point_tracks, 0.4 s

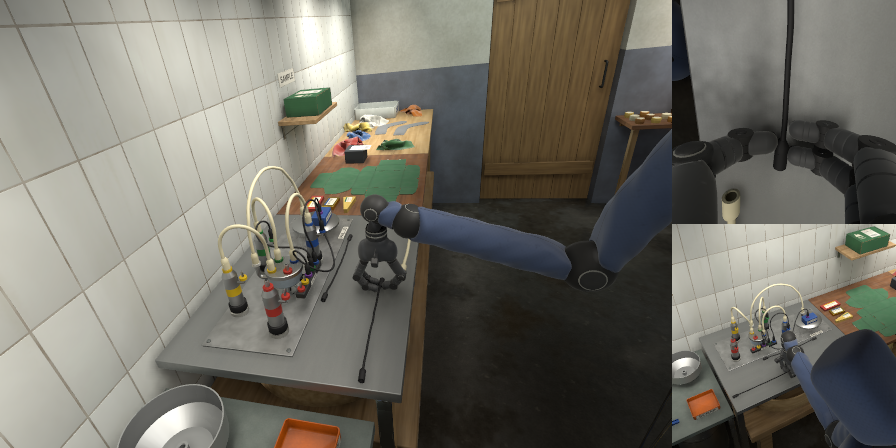R 132 190 1108, 11 87 47, -96 -3 27, 10, tips 0 -18 158, 15 14 160, -15 14 160. Base. Camera 701, -12 -88 -47
0: (376.7, 253.0, 1.051)
1: (384.0, 286.8, 1.104)
2: (374.0, 286.1, 1.112)
3: (0.000, -0.018, 0.158)
4: (0.015, 0.014, 0.160)
5: (-0.015, 0.014, 0.160)
base: (0.000, 0.000, 0.000)

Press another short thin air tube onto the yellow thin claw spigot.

0: (376.9, 253.3, 1.051)
1: (384.1, 287.1, 1.104)
2: (374.3, 286.4, 1.112)
3: (0.000, -0.020, 0.158)
4: (0.015, 0.007, 0.160)
5: (-0.015, 0.016, 0.160)
